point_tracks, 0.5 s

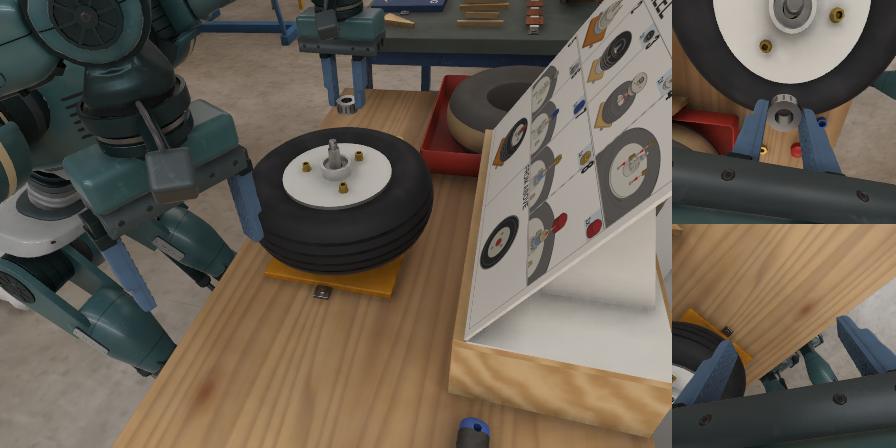R -116 29 405, 11 75 65, -73 50 -46, 97. L 16 -187 700, 10 75 65, -92 -18 35, 30. Base. Camera 529, -10 -75 -65
0: (147.8, 134.3, 0.327)
1: (254.3, 222.8, 0.432)
2: (135.5, 296.2, 0.378)
10: (338.3, 11.7, 0.622)
11: (330.2, 94.9, 0.708)
12: (361.8, 97.9, 0.691)
base: (0.000, 0.000, 0.000)

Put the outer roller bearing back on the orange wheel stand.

0: (147.7, 134.5, 0.327)
1: (254.3, 222.8, 0.432)
2: (135.5, 296.3, 0.378)
10: (319.9, 30.6, 0.556)
11: (323.0, 121.8, 0.636)
12: (337.7, 121.8, 0.632)
